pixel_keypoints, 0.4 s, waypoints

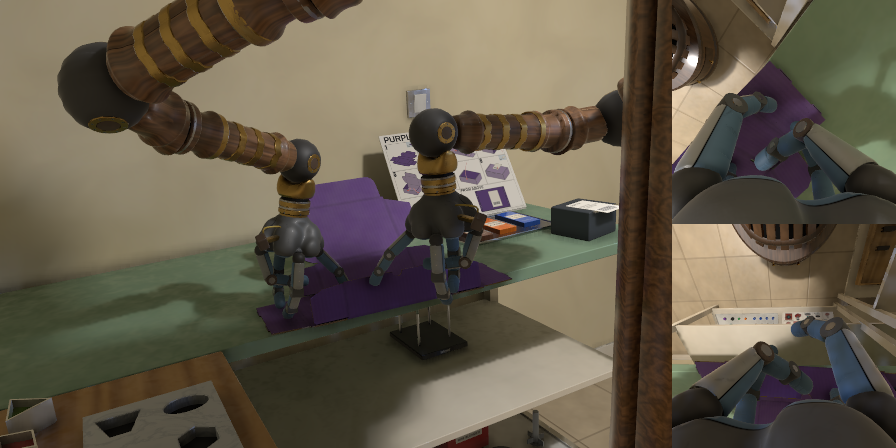R 205 117 1017, 14 96 23, -91 4 41, 89, tips 0 34 122, 27 0 179, -6 142 159, -27 0 179. L -101 158 1102, -11 98 18, -93 -4 -37, 87, tips 0 -35 122, 28 0 179, -2 -142 159, -28 0 179. Base. Camera 1299, -9 -96 -25

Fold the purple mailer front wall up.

R644518481676616488617612480t500499499i500500500m511495503r500500500 L455526500421613498469617496t500500500i500500500m511508504r500500500 B500500500
